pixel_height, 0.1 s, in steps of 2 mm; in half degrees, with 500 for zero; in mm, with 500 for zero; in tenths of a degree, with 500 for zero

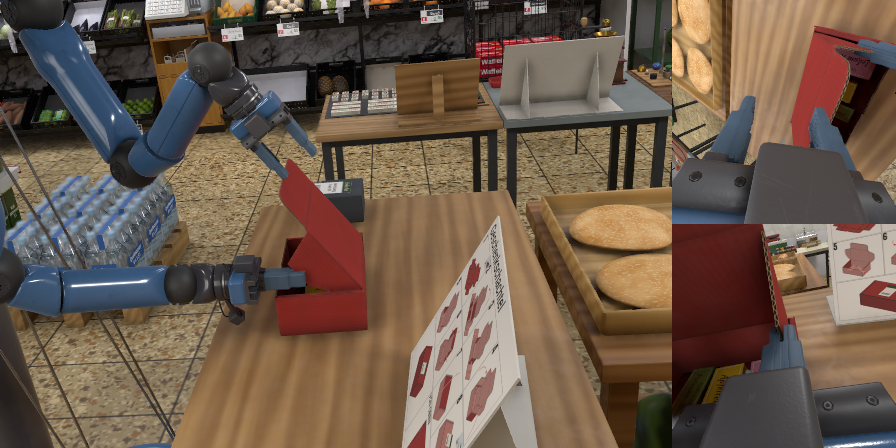R -129 623 1174, 100 1 -3, -3 1 -100, 2. L -113 416 1233, 56 83 -1, -83 56 2, 58. Base. Camera 1538, -4 41 91, 100 10 0

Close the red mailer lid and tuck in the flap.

R298277457500500501498 L303172548500500500500 B500500500
